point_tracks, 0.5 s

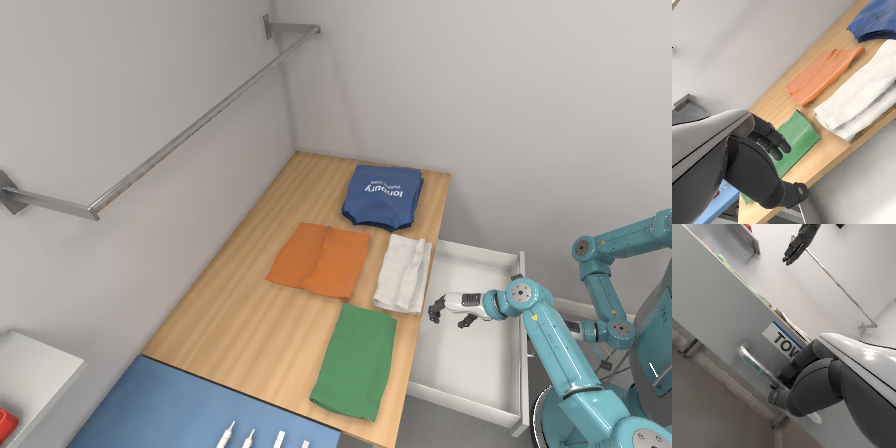R 609 351 1093, -51 47 72, -80 -57 -19, 0, tips 16 39 124, 21 54 125, 6 51 123. L 286 242 881, -7 68 73, 94 29 -18, 44, tips 15 -17 124, 21 -76 125, 4 -76 125. Base. Camera 1730, -6 -72 -69
0: (567.7, 325.5, 1.006)
1: (532.1, 337.1, 1.094)
2: (527.6, 333.8, 1.091)
3: (0.016, 0.039, 0.124)
4: (0.021, 0.054, 0.125)
5: (0.006, 0.051, 0.123)
10: (464.8, 293.4, 0.793)
11: (461.4, 323.3, 0.875)
12: (436.0, 314.6, 0.886)
13: (0.015, -0.017, 0.124)
14: (0.021, -0.076, 0.125)
15: (0.004, -0.076, 0.125)
base: (0.000, 0.000, 0.000)

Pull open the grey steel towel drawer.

0: (568.2, 325.7, 1.005)
1: (535.6, 339.5, 1.096)
2: (525.0, 331.8, 1.087)
3: (0.016, 0.025, 0.125)
4: (0.021, 0.068, 0.125)
5: (0.004, 0.069, 0.126)
10: (464.9, 293.4, 0.793)
11: (461.4, 323.2, 0.875)
12: (436.1, 314.6, 0.886)
15: (0.004, -0.077, 0.125)
